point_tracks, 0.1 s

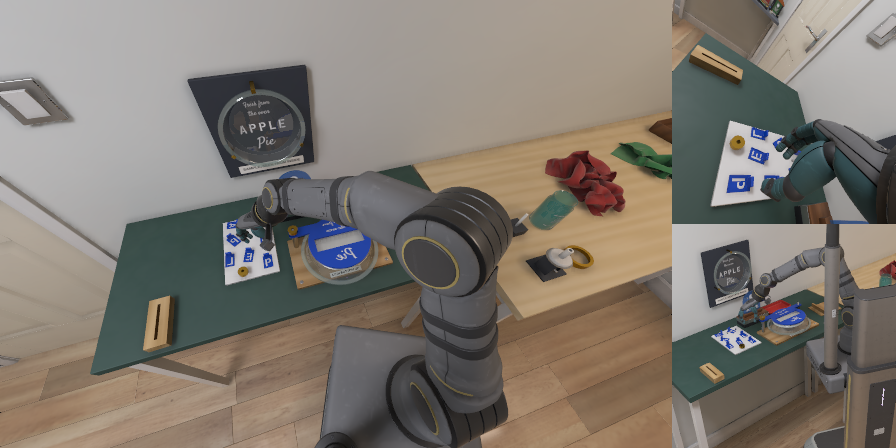R -199 42 638, 1 60 80, -94 -26 21, 38, tips 13 14 104, 20 65 106, 5 64 105. Base. Camera 1460, 0 -60 -80
0: (241.2, 209.0, 0.542)
1: (266.1, 242.7, 0.632)
2: (246.0, 236.4, 0.644)
3: (0.013, 0.014, 0.104)
4: (0.020, 0.065, 0.106)
5: (0.005, 0.064, 0.105)
base: (0.000, 0.000, 0.000)

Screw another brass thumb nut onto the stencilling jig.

0: (226.3, 227.4, 0.554)
1: (253.5, 254.1, 0.652)
2: (230.8, 255.0, 0.650)
3: (0.013, 0.014, 0.105)
5: (0.005, 0.065, 0.105)
